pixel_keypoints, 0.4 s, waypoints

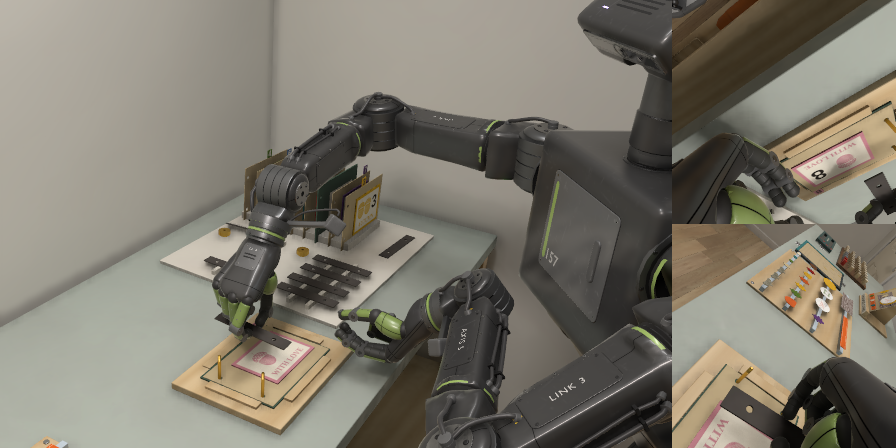R -125 164 1051, -6 90 43, -45 36 -82, 9, tips 17 30 107, 18 62 109, 6 45 63, -10 43 56, -22 42 51. L 16 152 1069, -91 -23 35, 2 -85 -52, 14, tips 15 -32 125, 24 -62 126, 6 -61 125, -10 -40 66, -22 -39 59. Base. Camera 1528, 7 -90 -42

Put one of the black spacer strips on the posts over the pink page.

R411580477415681474408691480t501505497i501492496m500500500r500500500l501499501 L584681499510631499509661501t500500500i500501500m500500500r500500500l500500500 B500500500
